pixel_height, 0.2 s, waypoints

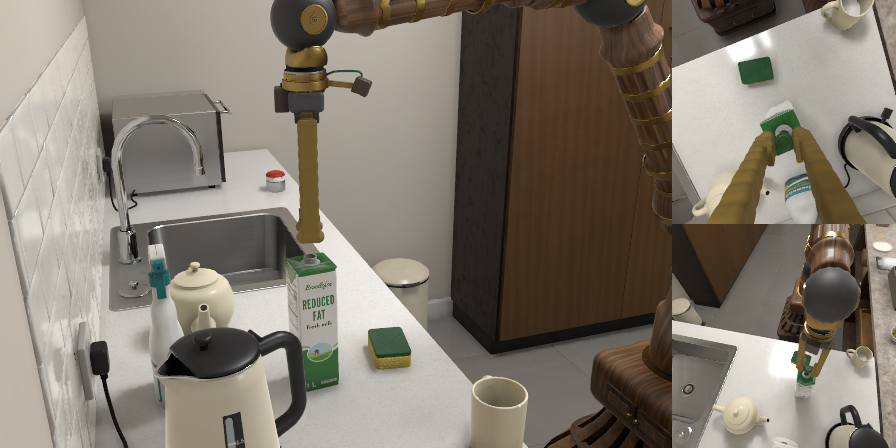R -51 383 1025, -1 100 0, 7 0 -100, 25. Camera 670, -1 35 94, 100 2 0

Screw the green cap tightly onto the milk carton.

R309226285500500500489
